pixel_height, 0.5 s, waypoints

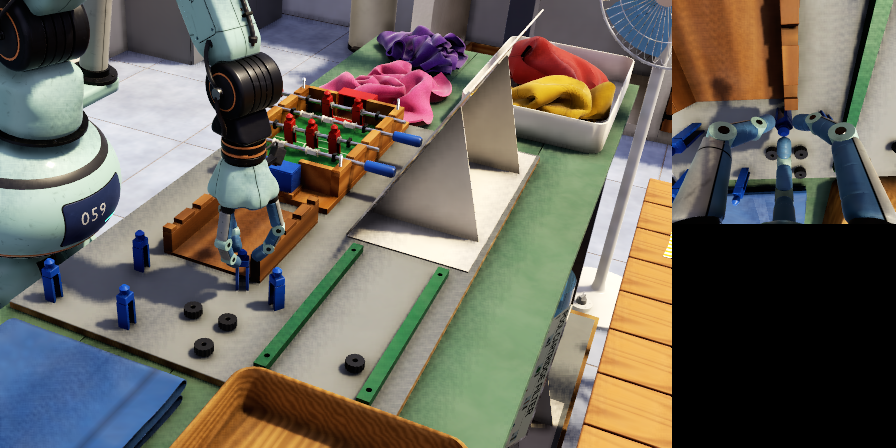R -92 649 984, 0 100 0, 55 0 -84, 25, tips 0 -20 146, 17 10 147, -18 10 147. Base. Camera 726, 3 52 85, 100 -6 0

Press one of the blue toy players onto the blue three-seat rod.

R242250076500500500475t500508500i491495500m509495500
